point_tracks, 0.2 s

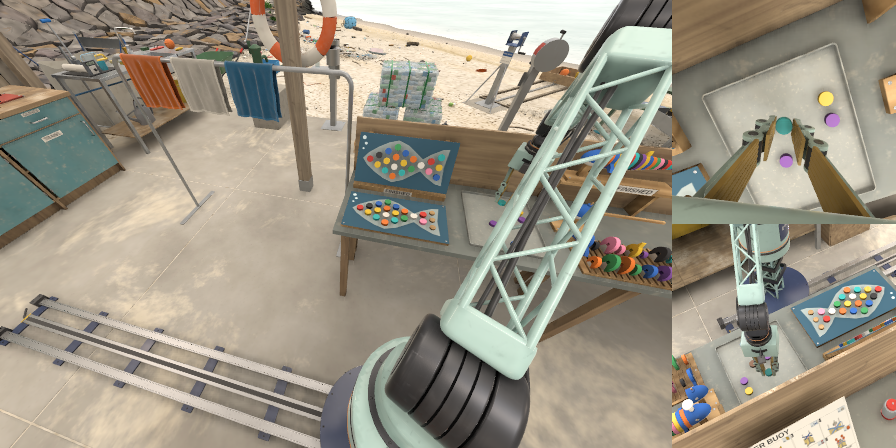R 758 -113 1048, 1 67 74, 73 50 -47, 30. Base. Camera 772, 0 -68 -73
0: (518.8, 176.0, 0.960)
1: (497.6, 195.5, 1.060)
2: (509.3, 200.5, 1.037)
base: (0.000, 0.000, 0.000)

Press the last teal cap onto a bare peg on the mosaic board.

0: (507.6, 175.2, 0.952)
1: (490.6, 196.5, 1.045)
2: (495.3, 198.6, 1.035)
